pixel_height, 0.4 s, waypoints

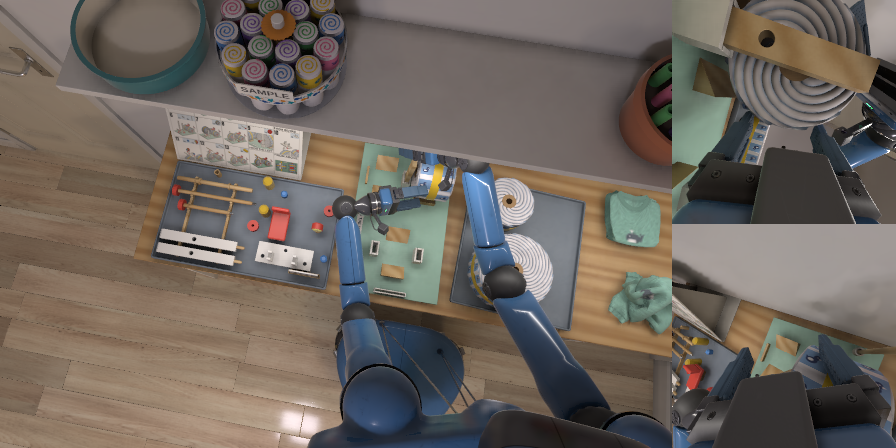R 235 1121 484, -46 75 48, 88 29 38, 94. L 246 1176 347, 98 6 17, 4 -99 12, 82. Base. Camera 1312, 0 98 22, 100 0 0

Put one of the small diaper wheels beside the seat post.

R413151165494502501500 L416195118499496500499 B500500500
